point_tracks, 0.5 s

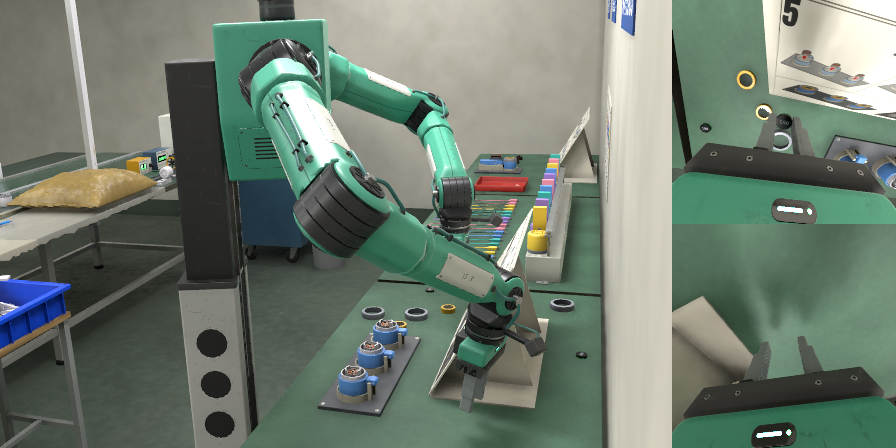R 234 298 1265, -11 93 35, -53 25 -81, 40. L 281 131 1716, 6 97 25, -29 26 -92, 23. Base. Camera 684, -5 -96 -26
0: (483.9, 335.4, 1.223)
1: (477.9, 389.2, 1.290)
2: (464.6, 404.7, 1.240)
10: (454.9, 229.5, 1.686)
11: (454.6, 282.3, 1.697)
12: (457.2, 276.2, 1.736)
base: (0.000, 0.000, 0.000)

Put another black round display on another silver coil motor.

0: (552.1, 340.4, 1.227)
1: (547.3, 393.4, 1.294)
2: (528.1, 406.2, 1.254)
10: (427.1, 243.8, 1.588)
11: (427.4, 297.9, 1.609)
12: (429.2, 294.6, 1.628)
